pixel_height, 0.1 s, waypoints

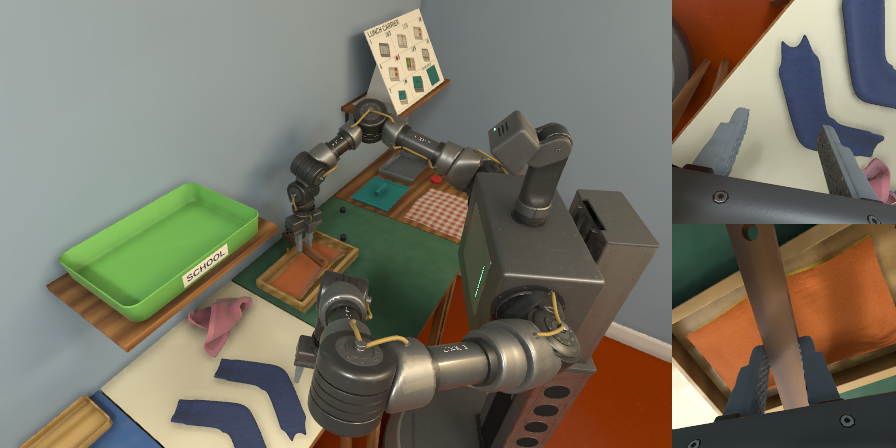R -109 890 1021, -4 100 -4, 75 6 66, 27. L -56 850 521, -24 97 1, -97 -24 5, 60. Base. Camera 991, 0 62 79, 100 1 0

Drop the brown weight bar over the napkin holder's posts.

R307250088500476500473 L312379141500500500500 B500500500
